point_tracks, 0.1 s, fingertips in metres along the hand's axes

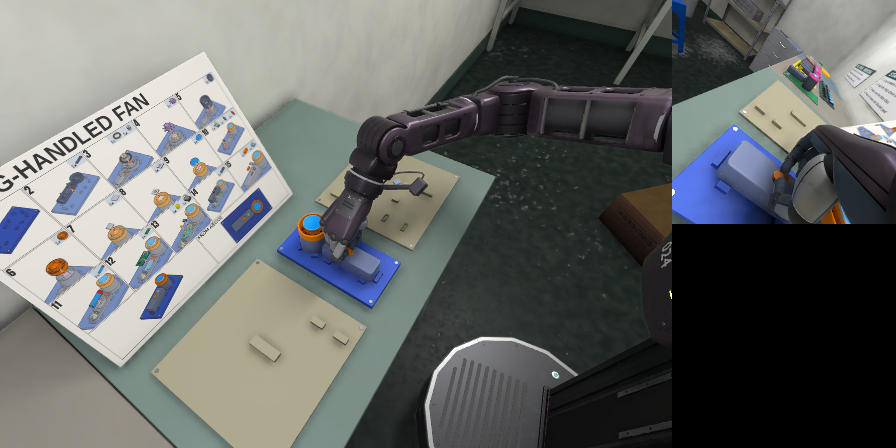R 20 50 619, -2 65 76, -61 60 -52, 1, tips 14 29 90, 15 48 91, 5 38 55, -8 34 49, -18 34 45. Base. Camera 561, -2 -61 -79
0: (349.4, 204.6, 0.527)
1: (349.6, 247.6, 0.624)
2: (342.6, 255.2, 0.614)
3 thumb: (0.014, 0.029, 0.090)
4 index: (0.015, 0.048, 0.091)
5 middle: (0.005, 0.038, 0.055)
6 ring: (-0.008, 0.034, 0.049)
7 little: (-0.018, 0.034, 0.045)
base: (0.000, 0.000, 0.000)

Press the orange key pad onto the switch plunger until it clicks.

0: (348.9, 205.3, 0.529)
1: (349.1, 248.2, 0.626)
2: (342.3, 255.5, 0.615)
3 thumb: (0.015, 0.032, 0.089)
4 index: (0.016, 0.045, 0.090)
